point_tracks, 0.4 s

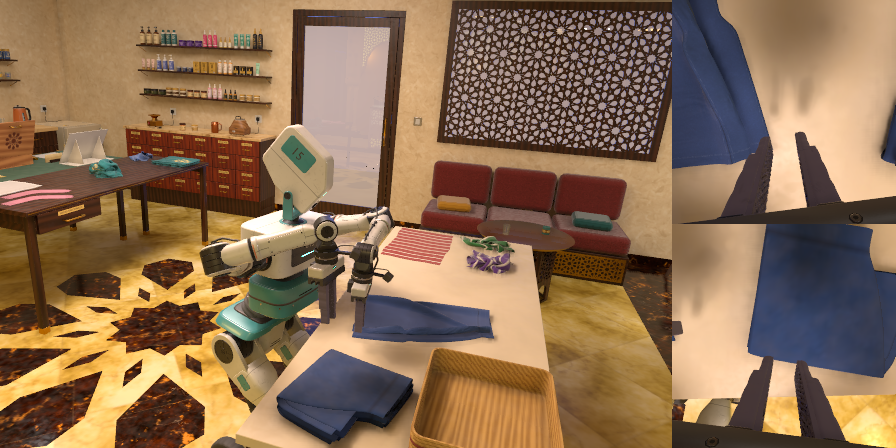R -22 262 1379, 2 97 26, -47 24 -85, 26. L 77 333 1594, -4 94 33, -22 32 -92, 28. Base. Camera 857, 5 -95 -30
0: (326.1, 275.8, 1.348)
1: (331.2, 312.2, 1.399)
2: (323.4, 318.7, 1.359)
10: (360.6, 291.9, 1.554)
11: (357.1, 328.3, 1.572)
12: (359.7, 320.9, 1.616)
base: (0.000, 0.000, 0.000)

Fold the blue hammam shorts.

0: (326.0, 275.7, 1.348)
1: (331.1, 312.1, 1.399)
2: (323.3, 318.6, 1.359)
10: (363.3, 279.2, 1.544)
11: (359.7, 316.4, 1.559)
12: (362.2, 309.6, 1.603)
